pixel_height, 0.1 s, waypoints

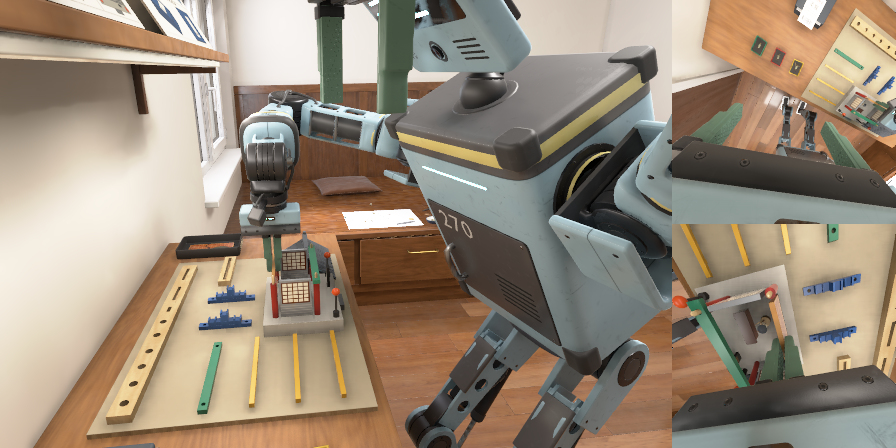R -130 363 785, -1 100 4, -99 -1 -12, 5. L 18 18 376, 0 100 0, -37 0 93, 110. Base. Camera 478, -1 34 94, 100 2 0

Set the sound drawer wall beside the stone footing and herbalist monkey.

R273265110500500500495 L355091460500500500500 B500500500
